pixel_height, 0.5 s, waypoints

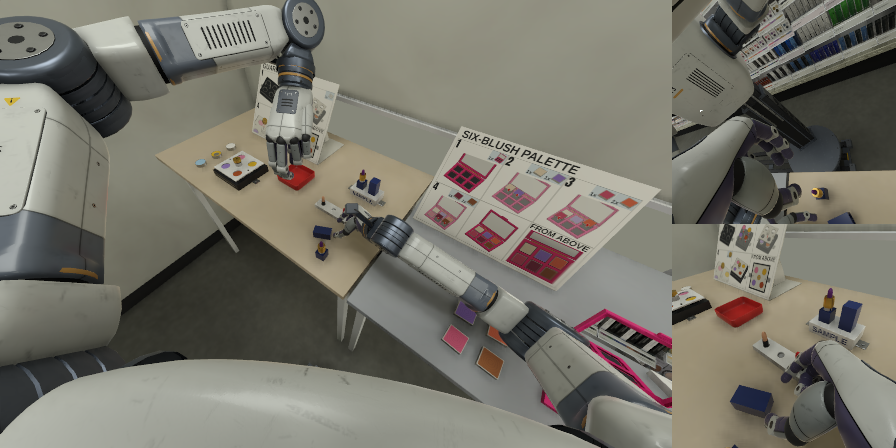R 8 534 407, -63 76 14, 21 0 98, 26, tips 15 19 124, 15 75 126, 6 44 74, -10 41 66, -21 40 59. L -96 289 379, 0 100 0, 18 0 98, 30, tips 15 -25 124, 24 -69 125, 7 -69 125, -10 -40 66, -21 -39 60. Base. Head 9 52. Camera 592, 0 79 62, 100 0 0

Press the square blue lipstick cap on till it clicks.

R326232018500500499499t500500500i500500500m500500500r500500500l499500500 L288164302500500500501t500500500i500500500m500500500r500500500l500500499 B500500500
